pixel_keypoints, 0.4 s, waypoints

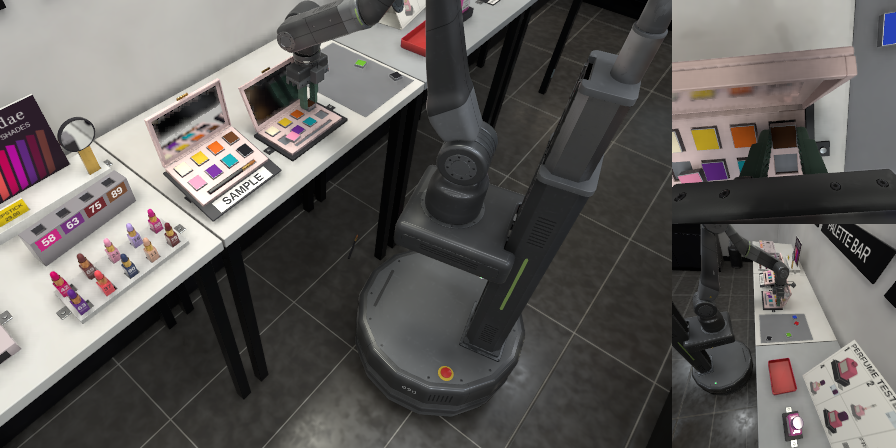R -73 -332 1340, -1 64 77, 64 -58 50, 28. Camera 1708, 1 -64 -77

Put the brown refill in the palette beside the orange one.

R470257500467321501477311498
